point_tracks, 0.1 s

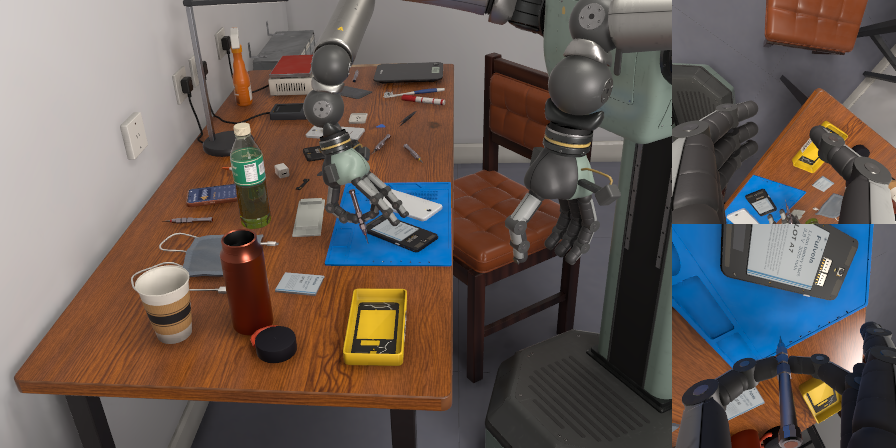R 50 -4 1413, 31 92 22, 84 -16 -52, 5, tips 0 -13 129, 23 81 144, 0 10 131, -23 81 144. L 289 34 1012, -8 90 42, -91 10 -40, 52, tips 0 36 145, 23 -34 146, 0 -34 146, -23 -34 146. Base. Camera 770, -8 -87 -49
0: (341.5, 163.0, 1.387)
1: (355.3, 221.9, 1.419)
2: (366.2, 219.8, 1.406)
3: (0.000, -0.013, 0.129)
4: (0.023, 0.081, 0.144)
5: (0.000, 0.010, 0.131)
6: (-0.023, 0.081, 0.144)
10: (559.8, 167.2, 0.961)
11: (520.4, 250.5, 0.998)
12: (561.7, 244.5, 1.027)
13: (0.000, 0.036, 0.145)
14: (0.023, -0.034, 0.146)
15: (0.000, -0.034, 0.146)
16: (-0.023, -0.034, 0.146)
base: (0.000, 0.000, 0.000)

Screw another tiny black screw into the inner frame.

0: (334.5, 168.6, 1.389)
1: (355.2, 226.8, 1.408)
2: (364.5, 222.9, 1.405)
3: (0.000, 0.008, 0.112)
4: (0.023, 0.082, 0.144)
5: (0.000, -0.023, 0.100)
6: (-0.023, 0.082, 0.144)
10: (559.8, 167.4, 0.962)
11: (520.4, 250.7, 0.998)
12: (561.6, 244.6, 1.027)
15: (0.000, -0.034, 0.147)
16: (-0.023, -0.034, 0.147)
